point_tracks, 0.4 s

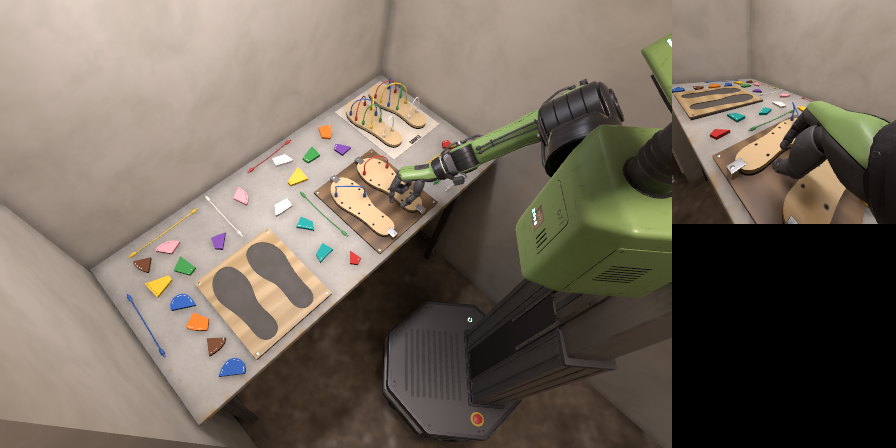R 181 -67 1221, -36 76 54, -91 -41 -3, 9, tips 15 30 124, 15 63 126, 6 44 74, -10 40 66. Base. Camera 1105, 1 -49 -87
0: (416.3, 165.9, 1.155)
1: (401.6, 202.2, 1.221)
2: (392.6, 198.1, 1.220)
3: (0.015, 0.030, 0.124)
4: (0.015, 0.063, 0.126)
5: (0.006, 0.044, 0.074)
6: (-0.010, 0.040, 0.066)
base: (0.000, 0.000, 0.000)

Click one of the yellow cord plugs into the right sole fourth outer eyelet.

0: (417.9, 138.5, 1.216)
1: (404.4, 177.3, 1.260)
2: (395.7, 173.1, 1.264)
4: (0.015, 0.064, 0.126)
5: (0.006, 0.044, 0.075)
